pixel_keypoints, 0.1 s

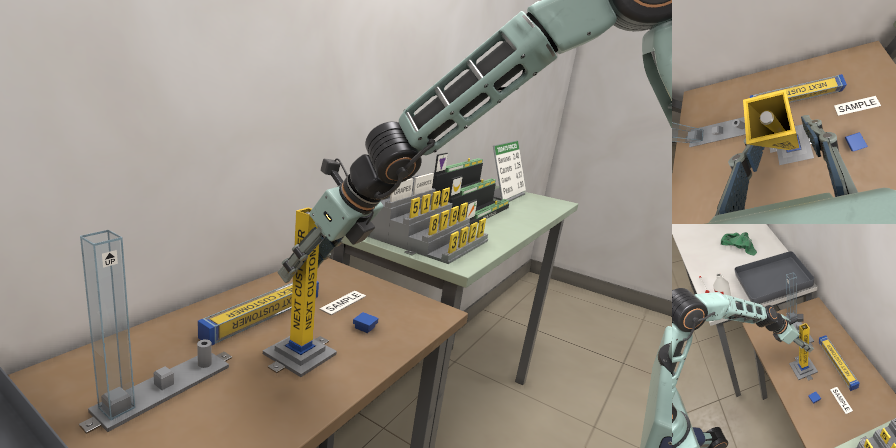R -59 72 859, -50 62 60, 62 -23 75, 62. Base. Camera 535, 7 -94 -32

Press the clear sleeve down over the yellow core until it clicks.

R519506465467581467497559469 B500500500
